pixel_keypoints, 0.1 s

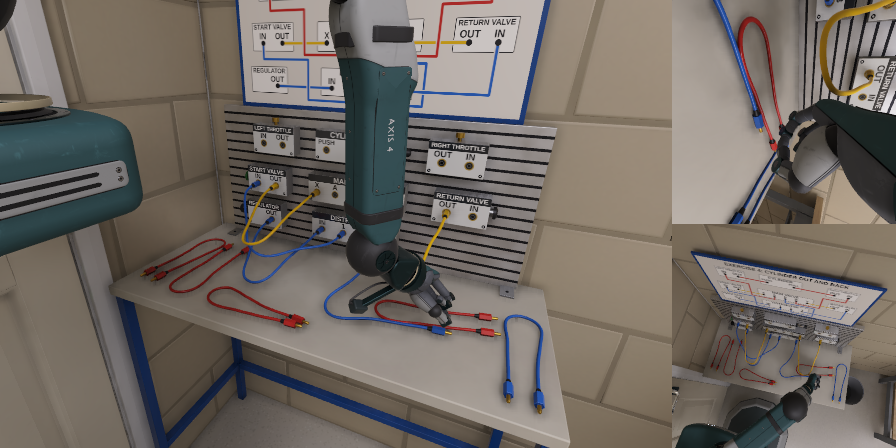R 206 172 641, 63 78 4, 31 -30 90, 0, tips 18 42 105, 22 52 106, 6 43 71. Camera 466, 2 -92 -39

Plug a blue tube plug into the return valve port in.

R576563517609651521611638529t500487501i497511502m500500503
